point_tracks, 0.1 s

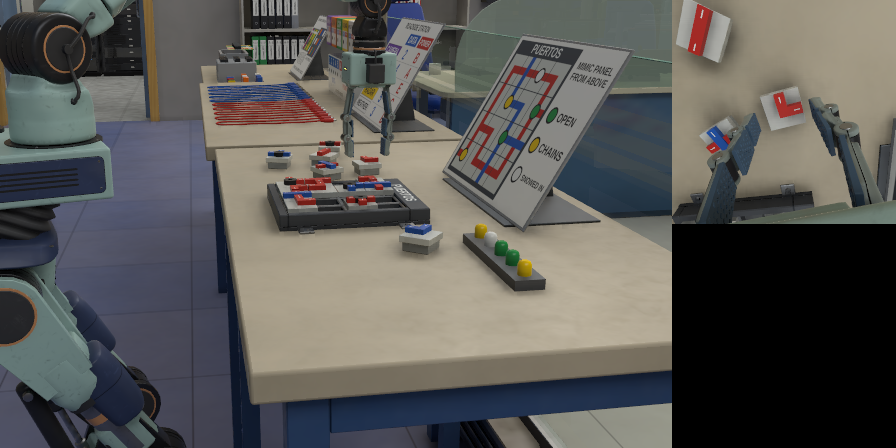R 62 -157 1687, -1 96 27, 96 -7 28, 62. Base. Camera 1217, 0 -96 -27
0: (367.4, 83.8, 1.654)
1: (346.7, 145.2, 1.675)
2: (385.6, 143.4, 1.698)
base: (0.000, 0.000, 0.000)

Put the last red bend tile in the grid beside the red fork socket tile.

0: (367.3, 84.8, 1.656)
1: (347.0, 146.3, 1.676)
2: (385.8, 144.2, 1.699)
